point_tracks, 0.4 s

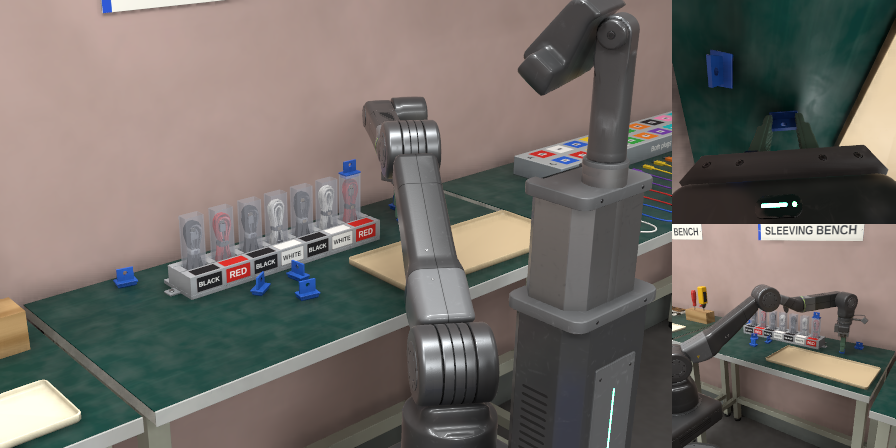R 158 -23 2096, 1 94 35, 81 20 -55, 31. Base. Camera 739, -1 -94 -35
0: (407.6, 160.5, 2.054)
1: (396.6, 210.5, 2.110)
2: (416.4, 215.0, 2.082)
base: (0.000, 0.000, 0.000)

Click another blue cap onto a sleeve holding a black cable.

0: (408.1, 147.8, 2.040)
1: (399.0, 198.9, 2.093)
2: (415.2, 202.3, 2.071)
